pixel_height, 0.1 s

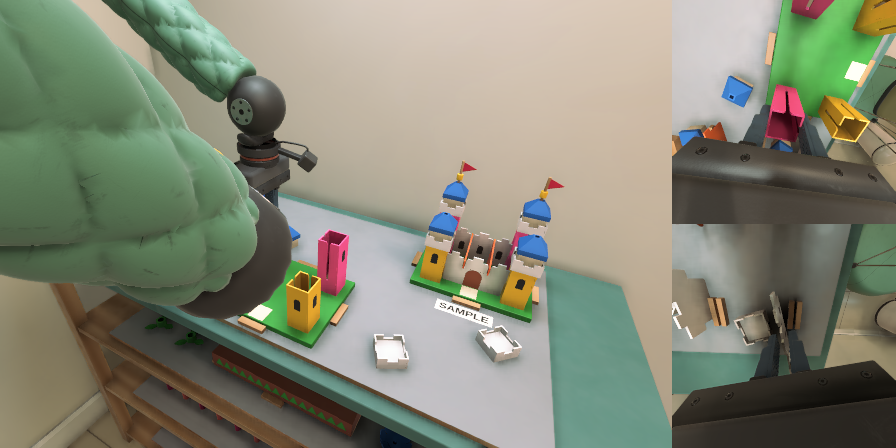R -422 375 620, 1 100 0, -19 0 -98, 15. L -117 328 551, -1 100 0, -45 0 -89, 38. Base. Camera 441, 2 51 86, 100 -5 0

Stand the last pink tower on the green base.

R121220064500500500500 L263224110500500500499 B500500500
